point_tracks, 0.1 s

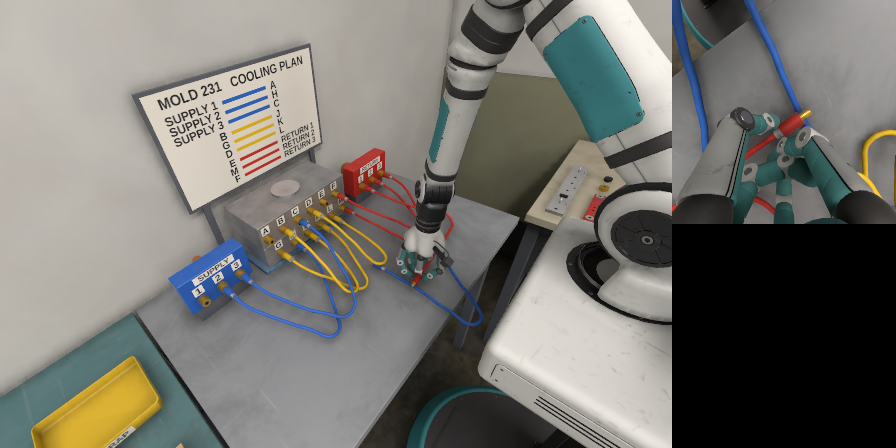R 221 130 840, 0 83 56, -79 -35 51, 29, tips 0 -22 147, -14 4 119, 13 19 147, -14 18 147, 20 7 91. Base. Camera 678, -9 -77 -63
0: (424.3, 235.5, 0.773)
1: (425.8, 275.4, 0.828)
2: (408.8, 267.6, 0.853)
3: (0.000, -0.022, 0.147)
4: (-0.014, 0.004, 0.119)
5: (0.013, 0.019, 0.147)
6: (-0.014, 0.018, 0.147)
7: (0.020, 0.007, 0.091)
base: (0.000, 0.000, 0.000)

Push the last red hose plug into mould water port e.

0: (423.1, 239.4, 0.775)
1: (424.6, 278.9, 0.830)
2: (407.8, 270.9, 0.855)
4: (-0.016, 0.005, 0.116)
5: (0.014, 0.018, 0.147)
6: (-0.013, 0.018, 0.147)
7: (0.020, 0.007, 0.093)
